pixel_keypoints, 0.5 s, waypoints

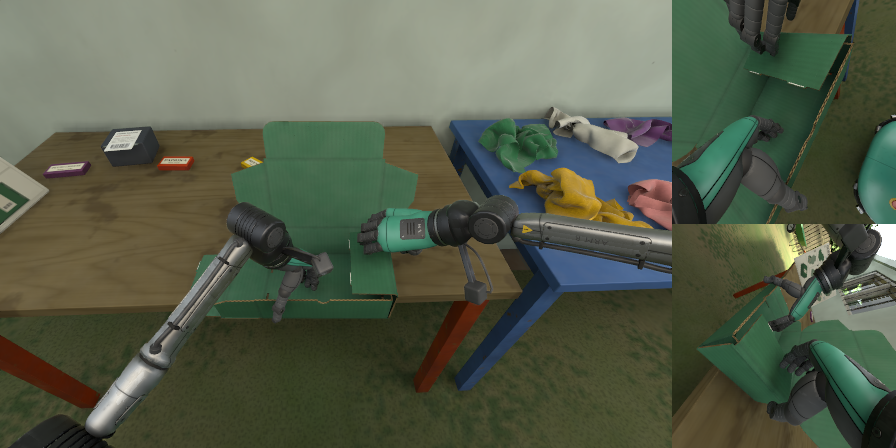R 100 49 604, -8 25 97, -100 -6 -7, 54, tips 15 12 124, 21 80 126, 4 81 125, -12 83 122, -27 84 109. L -78 145 590, -16 88 45, -48 33 -81, 96, tips 15 10 123, 21 -105 124, 4 -106 125, -13 -107 122, -28 -104 102. Base. Head -2 40. Camera 1337, 0 -71 -70

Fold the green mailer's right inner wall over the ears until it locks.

R566523522566542517533540519t500500500i500498499r500500500l500500500 L467539524441641515473600509t498497500i500500500m502495501l500500500 B500500500
